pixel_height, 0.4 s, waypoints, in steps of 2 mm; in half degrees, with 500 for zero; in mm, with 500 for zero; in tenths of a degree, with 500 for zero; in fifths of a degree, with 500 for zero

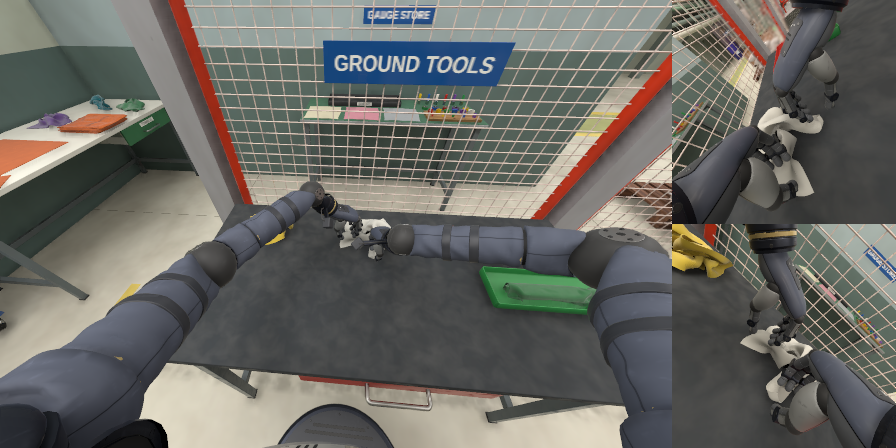R 127 578 446, 0 100 4, -11 -4 99, 26, tips 15 26 124, 21 68 125, 4 67 125, -12 68 121, -27 70 109. L 41 579 523, 3 100 1, -96 3 -28, 27, tips 15 -26 124, 21 -68 125, 4 -68 125, -12 -68 121, -28 -70 109. Base. Head 5 45. Camera 1478, 0 71 71, 100 0 0

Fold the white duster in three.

R374252450500500500501t500500500i500500500m500500500r500500500l500500500 L347234449t500500500i500500500m500500500r500500500l500500500 B500500500
